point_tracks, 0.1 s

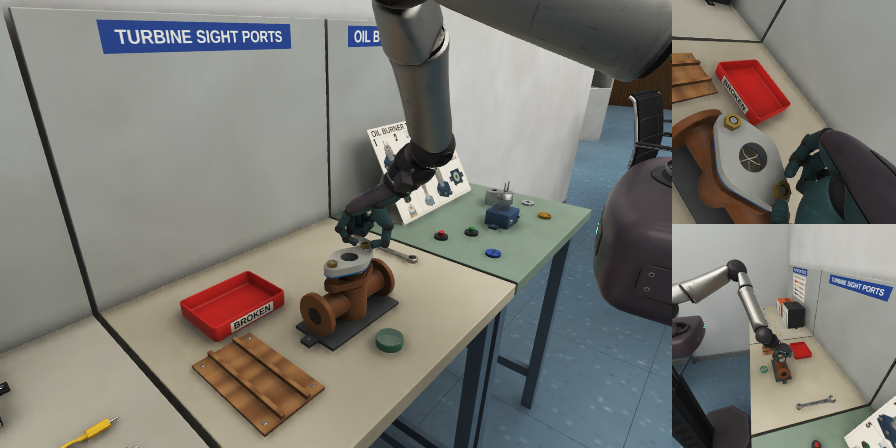R 55 46 816, 1 92 40, -94 -12 32, 13, tips 17 27 107, 18 67 108, 6 44 74, -10 40 66, -21 39 59. Base. Camera 505, -1 -92 -40
0: (364.2, 188.5, 0.768)
1: (371.5, 247.9, 0.811)
2: (355.1, 245.4, 0.821)
3: (0.017, 0.027, 0.107)
4: (0.018, 0.067, 0.108)
5: (0.006, 0.044, 0.074)
6: (-0.010, 0.040, 0.066)
7: (-0.021, 0.039, 0.059)
base: (0.000, 0.000, 0.000)

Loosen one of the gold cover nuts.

0: (365.8, 188.5, 0.767)
1: (370.1, 249.8, 0.802)
2: (359.4, 243.6, 0.827)
